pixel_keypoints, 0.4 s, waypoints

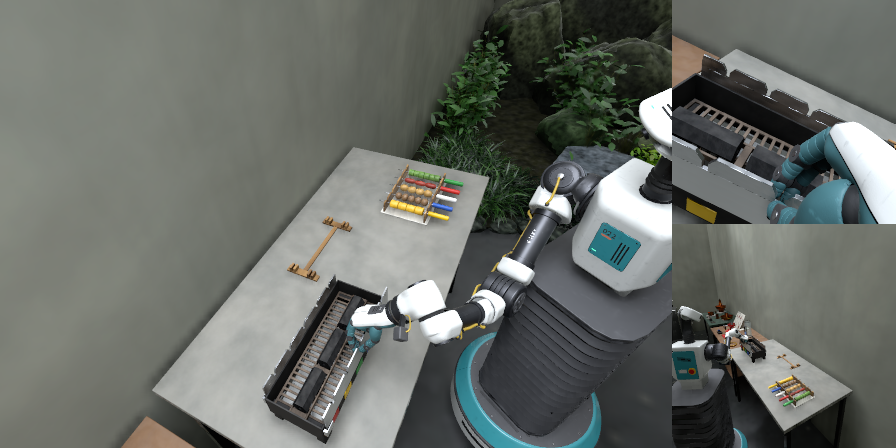R 60 302 928, -15 86 49, -91 -32 28, 0, tips 16 42 122, 23 57 124, 7 55 124, -9 41 58, -20 37 56. Base. Camera 1030, -6 -72 -69

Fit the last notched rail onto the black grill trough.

R533629503527685503520680503t502518492i498492497m499490495r500500500l501500500 B500500499
